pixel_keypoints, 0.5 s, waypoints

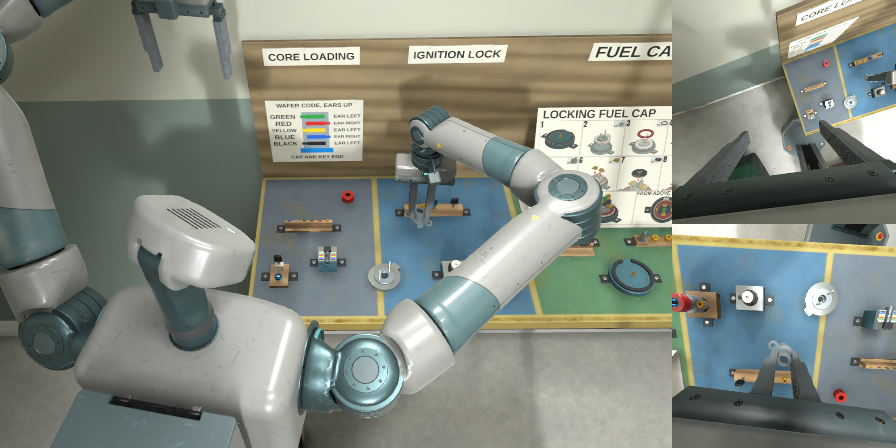R 197 -26 1378, 2 65 76, -99 -6 8, 23. L -272 -297 1105, 2 66 75, 98 13 -14, 128. Base. Camera 1133, -2 -66 -75

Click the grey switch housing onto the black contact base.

R626470448622522455614527448 L342176499393270499320259499 B500500500
